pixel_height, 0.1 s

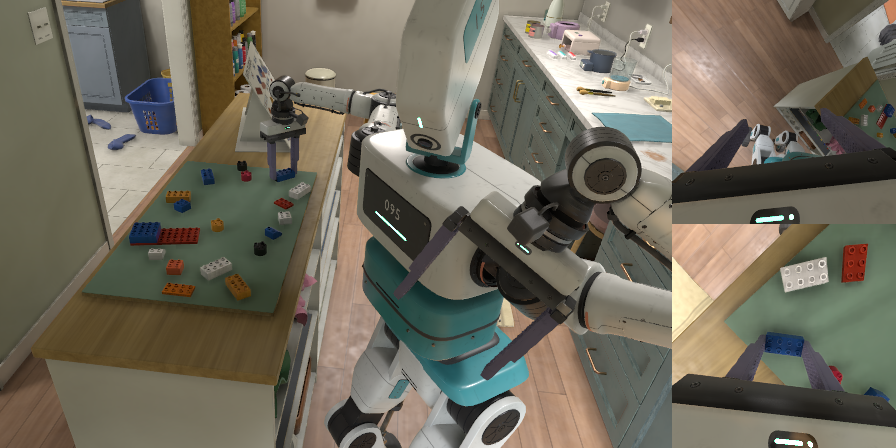R -127 738 1451, 0 100 -1, -81 -1 -59, 63. L 156 448 483, -43 90 7, -73 -39 56, 128. Base. Camera 770, 2 53 84, 100 -4 0

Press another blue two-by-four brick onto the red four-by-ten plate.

R283171031500500500489 B500500500
